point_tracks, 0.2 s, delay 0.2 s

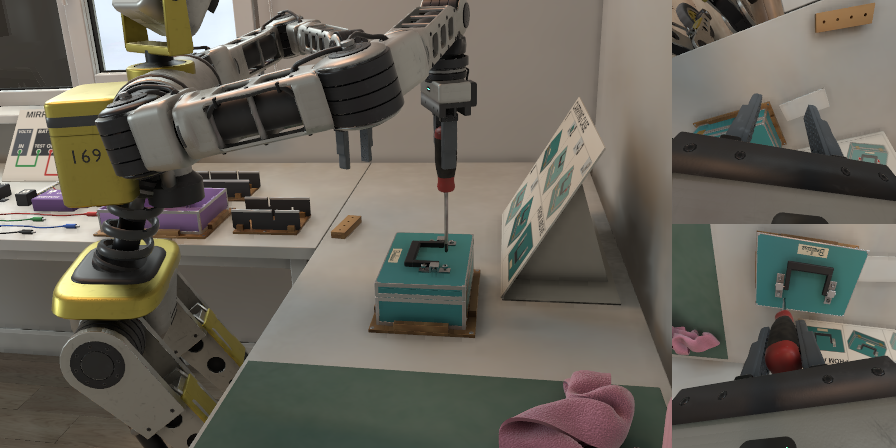R 167 -101 1080, 6 94 34, -13 -33 94, 29. L 38 -125 1356, 6 94 35, 68 -29 67, 52. Base. Camera 552, -6 -94 -34
0: (443.5, 77.3, 1.040)
1: (448.6, 160.6, 1.057)
2: (439.9, 152.8, 1.103)
10: (351.2, 95.2, 1.314)
11: (366.9, 153.5, 1.380)
12: (342.0, 162.2, 1.332)
base: (0.000, 0.000, 0.000)

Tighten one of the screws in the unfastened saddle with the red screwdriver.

0: (442.4, 83.4, 1.031)
1: (448.3, 164.2, 1.064)
2: (438.4, 162.0, 1.079)
10: (351.2, 95.1, 1.314)
11: (366.9, 153.3, 1.380)
12: (342.0, 162.1, 1.331)
